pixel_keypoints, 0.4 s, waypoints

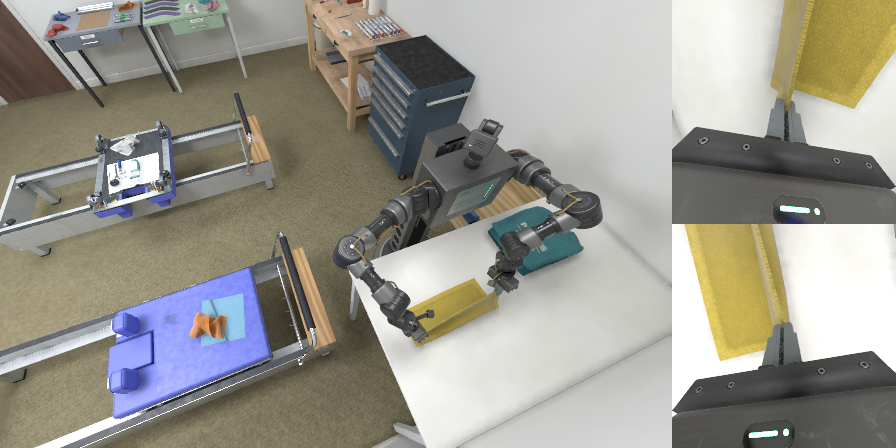R 347 430 1115, 58 49 66, 36 57 -74, 2. L 698 292 1208, 16 75 64, -36 -56 74, 3. Base. Camera 2081, -2 -54 -84

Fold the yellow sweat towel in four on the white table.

R566634538579646526580650534 L658562535651589522654592530 B500500500
